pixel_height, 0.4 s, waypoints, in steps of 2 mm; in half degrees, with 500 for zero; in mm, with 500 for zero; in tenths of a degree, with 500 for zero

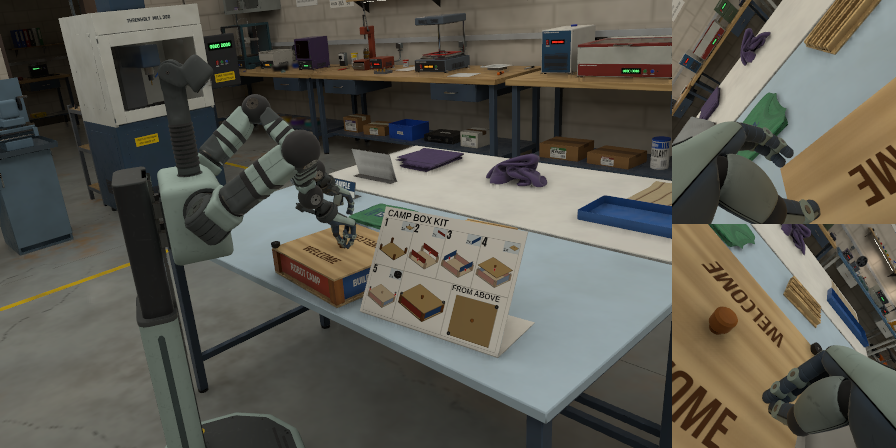R -42 669 1658, 0 100 0, 86 0 51, 0, tips 9 37 102, 20 40 105, 4 44 106, -9 35 51. L -42 664 1915, 0 100 0, -68 0 -73, 46, tips 12 -10 104, 20 -68 105, 5 -69 105, -9 -34 55. Base. Camera 1613, -3 34 94, 99 10 0

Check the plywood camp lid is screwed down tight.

R354247472500509500501t499501500i500499499m500498499r500500500 L343213475500500500500t500500500i500500500m500500500r500500500 B474500543
